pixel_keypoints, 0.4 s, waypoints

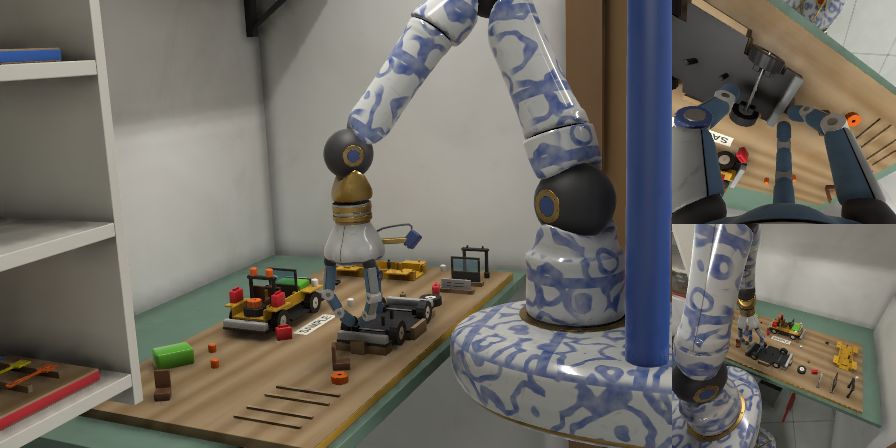R 35 142 1315, 7 98 19, -48 20 -86, 44, tips 0 -63 149, 11 7 147, -12 7 147. Base. Camera 471, -6 -98 -20

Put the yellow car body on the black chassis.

R517522500533626505510647496t500479497i500500500m500500500 B500500500
